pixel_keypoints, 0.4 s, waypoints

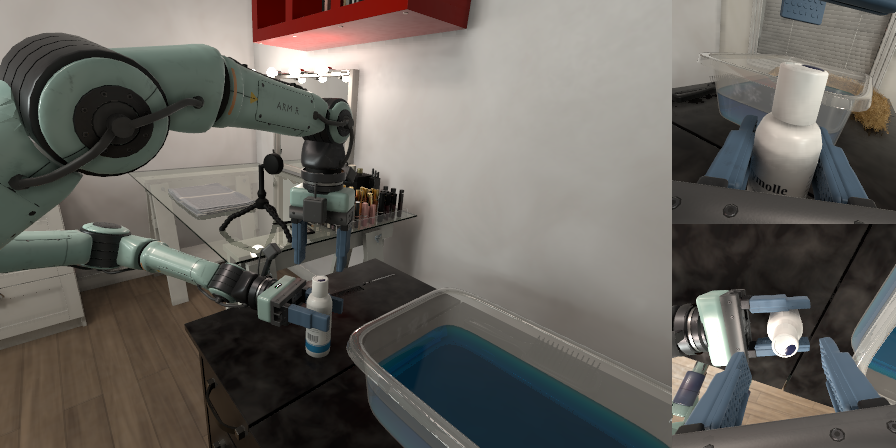R -26 59 573, -5 94 33, 96 14 -25, 64. L -11 158 598, 91 18 -37, -41 29 -87, 48. Camera 1196, 5 -94 -33

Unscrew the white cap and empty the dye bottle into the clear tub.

R485489526464581523503592529 L436606500485646504499618496
